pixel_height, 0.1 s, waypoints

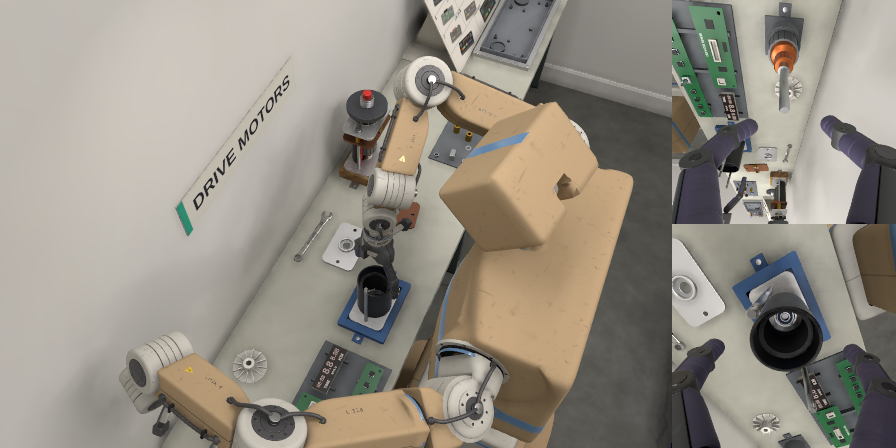R 44 1233 697, -1 100 -1, 56 0 -83, 114, tips 0 -65 146, 0 66 147. L -285 1129 409, 12 93 33, -94 1 34, 60, tips 0 43 146, 0 -33 147. Base. Camera 1388, -3 83 56, 100 4 0

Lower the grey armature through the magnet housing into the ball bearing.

R377255188499500501501t500499500i500500500 L201383259500499501489t500489500i500503500 B500501500
